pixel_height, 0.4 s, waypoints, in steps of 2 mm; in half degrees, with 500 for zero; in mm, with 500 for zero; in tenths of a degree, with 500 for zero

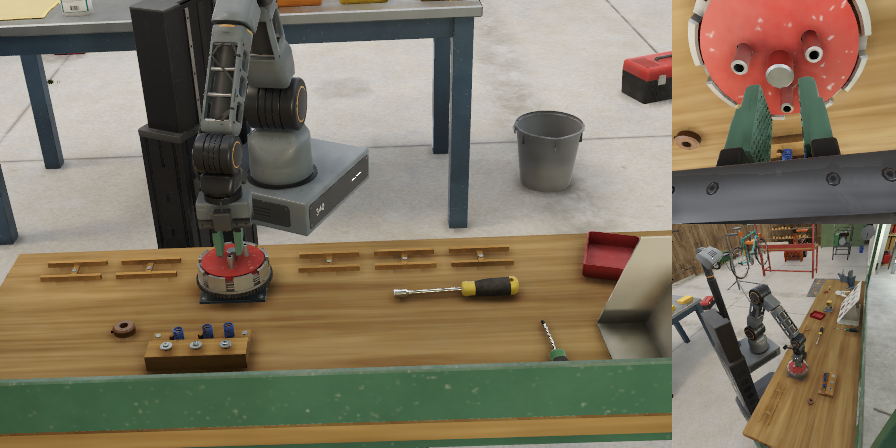R -235 841 1421, 1 100 0, 100 -1 0, 24. Base. Camera 1740, -2 49 87, 100 4 0

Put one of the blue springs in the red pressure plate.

R224286452499500501507 B500500500
